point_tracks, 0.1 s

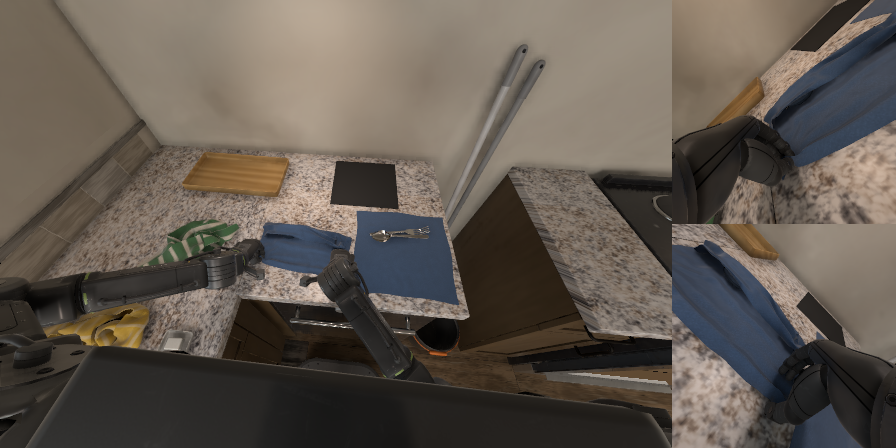R 2 136 659, 0 58 82, 9 -81 58, 39, tips 12 13 104, 17 65 105, 3 65 105, -11 65 103, -23 67 92. L -232 106 682, 1 52 86, -5 86 -51, 0, tips 14 -39 101, 19 -48 105, 4 -46 105, -10 -42 102, -23 -44 92. Base. Head 6 54. Camera 1542, 0 -58 -81
0: (335.8, 249.5, 0.561)
1: (334.9, 278.7, 0.642)
2: (336.6, 260.0, 0.675)
3: (0.012, 0.013, 0.104)
4: (0.017, 0.065, 0.105)
5: (0.003, 0.065, 0.105)
6: (-0.011, 0.065, 0.103)
7: (-0.023, 0.067, 0.092)
10: (244.6, 239.9, 0.579)
11: (257.9, 260.8, 0.677)
12: (259.5, 254.6, 0.687)
13: (0.014, -0.039, 0.101)
14: (0.019, -0.048, 0.105)
15: (0.004, -0.046, 0.105)
16: (-0.010, -0.042, 0.102)
17: (-0.023, -0.044, 0.092)
base: (0.000, 0.000, 0.000)
head: (0.100, 0.948)

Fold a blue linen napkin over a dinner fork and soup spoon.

0: (335.8, 249.5, 0.563)
1: (335.0, 278.7, 0.644)
2: (336.6, 260.1, 0.678)
3: (0.011, 0.014, 0.104)
4: (0.018, 0.065, 0.105)
6: (-0.011, 0.066, 0.103)
10: (244.7, 240.1, 0.580)
11: (258.0, 260.9, 0.678)
12: (259.5, 254.8, 0.688)
13: (0.017, -0.064, 0.086)
14: (0.016, -0.028, 0.096)
15: (0.004, -0.037, 0.101)
